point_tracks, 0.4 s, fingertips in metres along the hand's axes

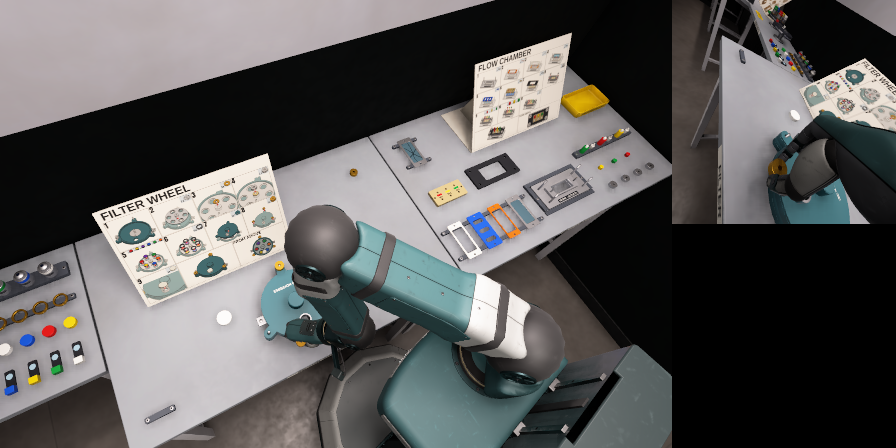R -87 292 1010, -9 47 88, -95 -30 7, 9, tips 15 30 124, 15 64 125, 6 43 66. Base. Camera 1943, 9 -47 -88
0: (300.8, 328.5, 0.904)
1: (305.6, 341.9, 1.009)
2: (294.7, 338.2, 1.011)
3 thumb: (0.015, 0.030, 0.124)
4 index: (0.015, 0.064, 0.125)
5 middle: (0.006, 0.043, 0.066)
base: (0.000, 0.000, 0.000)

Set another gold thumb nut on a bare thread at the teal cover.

0: (269.2, 318.1, 0.896)
1: (275.7, 332.3, 1.001)
2: (268.1, 329.7, 1.002)
3 thumb: (0.016, 0.043, 0.120)
4 index: (0.017, 0.052, 0.121)
5 middle: (0.006, 0.043, 0.063)
